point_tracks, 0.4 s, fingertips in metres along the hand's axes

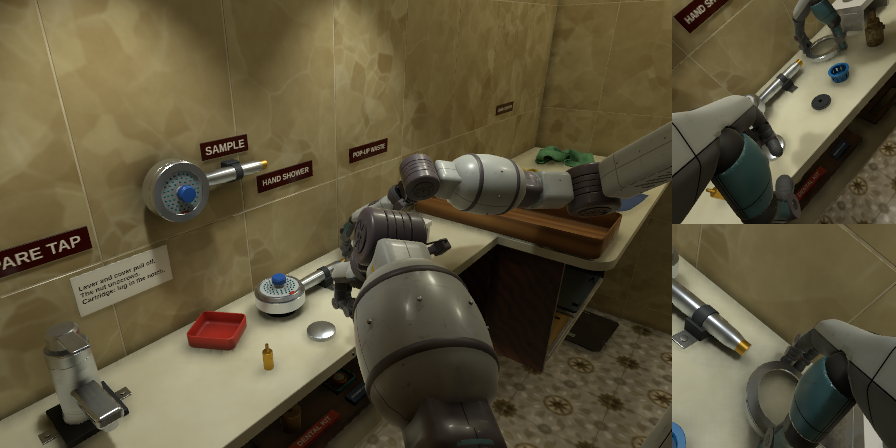R 82 77 1149, 0 92 40, -85 -22 49, 99, tips 22 -2 153, 34 117 155, 9 118 154. L 41 183 801, 2 92 38, 48 32 -82, 16, tips 24 -33 134, 25 -84 135, 9 -55 93. Camera 1348, -2 -92 -39
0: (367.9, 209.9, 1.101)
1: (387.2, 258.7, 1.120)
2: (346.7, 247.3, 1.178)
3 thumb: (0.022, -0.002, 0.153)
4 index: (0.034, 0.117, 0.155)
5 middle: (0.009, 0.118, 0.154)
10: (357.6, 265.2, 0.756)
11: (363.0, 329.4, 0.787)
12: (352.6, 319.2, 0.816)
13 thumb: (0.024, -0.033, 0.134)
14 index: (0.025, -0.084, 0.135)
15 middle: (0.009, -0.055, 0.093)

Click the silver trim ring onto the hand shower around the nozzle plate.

0: (364.3, 195.0, 1.077)
1: (381.4, 244.4, 1.100)
2: (345.3, 234.7, 1.151)
3 thumb: (0.023, 0.049, 0.149)
4 index: (0.032, 0.093, 0.156)
5 middle: (0.009, 0.093, 0.152)
10: (357.7, 265.4, 0.755)
11: (363.2, 329.6, 0.786)
12: (352.7, 319.4, 0.816)
14 index: (0.026, -0.084, 0.135)
